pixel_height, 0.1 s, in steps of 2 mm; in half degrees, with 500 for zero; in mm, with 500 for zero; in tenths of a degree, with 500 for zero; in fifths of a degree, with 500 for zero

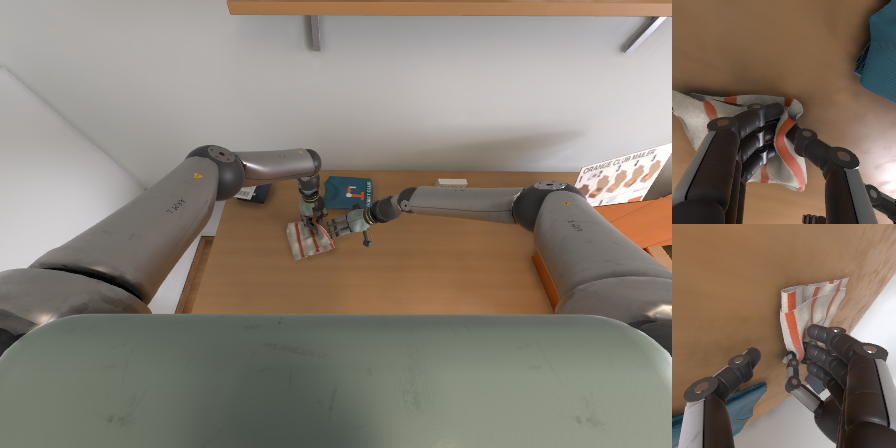R 7 746 399, -68 73 6, -67 -60 -44, 49, tips 0 -34 145, 23 33 147, 0 33 146, -23 32 146. L -84 778 451, 2 99 -10, 95 1 31, 2, tips 0 9 143, 23 -9 145, 0 -11 146, -23 -6 145. Base. Head 0 60. Camera 1621, 0 87 49, 100 0 0

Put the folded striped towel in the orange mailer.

R337229437500500500501t500500500i500500500m500500500r500499500 L314221422501500499498t500494498i500501499m500506498r500501500 B500500500
